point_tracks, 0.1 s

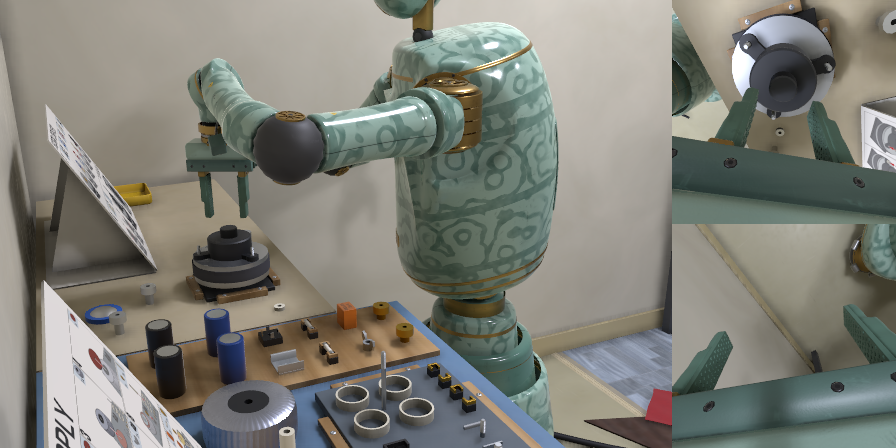R 250 -75 1981, 5 94 33, 0 33 -94, 110. L -187 -24 1243, 3 95 32, -99 -1 13, 50. Base. Camera 1328, -3 -95 -32
0: (426.2, 152.5, 1.941)
1: (423.7, 188.4, 2.042)
2: (429.5, 202.6, 1.920)
10: (219.7, 139.9, 1.204)
11: (205.8, 208.6, 1.248)
12: (245.5, 209.0, 1.239)
base: (0.000, 0.000, 0.000)

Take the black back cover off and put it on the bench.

0: (426.3, 152.4, 1.941)
1: (423.7, 188.3, 2.042)
2: (429.6, 202.6, 1.919)
10: (219.9, 140.3, 1.200)
11: (206.0, 209.3, 1.243)
12: (245.6, 209.8, 1.233)
